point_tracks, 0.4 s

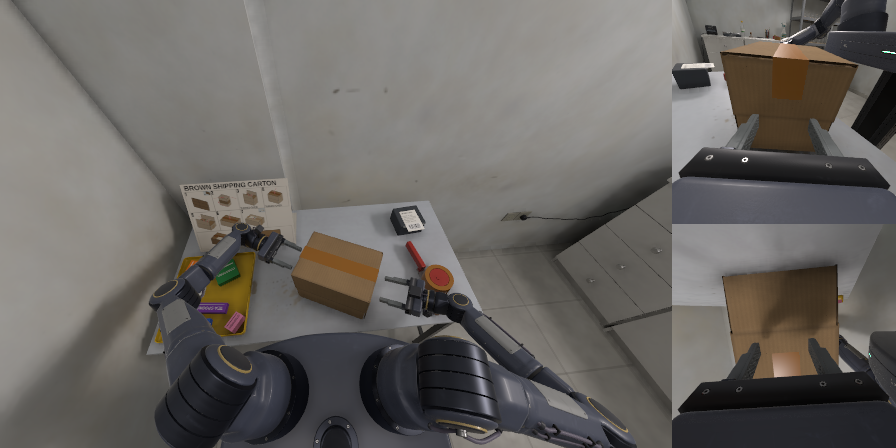R 172 226 774, -92 -15 37, -35 74 -57, 69. L -159 127 850, 92 40 -4, -35 74 -57, 71. Base. Camera 867, 0 -61 -79
0: (421.6, 297.7, 0.729)
1: (387.6, 277.0, 0.799)
2: (381.8, 300.4, 0.748)
10: (264.5, 243.8, 0.855)
11: (287.4, 266.7, 0.824)
12: (298.3, 246.9, 0.876)
base: (0.000, 0.000, 0.000)

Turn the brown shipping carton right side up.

0: (413.0, 294.3, 0.736)
1: (379.8, 274.3, 0.805)
2: (373.8, 297.4, 0.754)
10: (271.0, 246.7, 0.848)
11: (294.5, 269.8, 0.817)
12: (305.0, 249.5, 0.869)
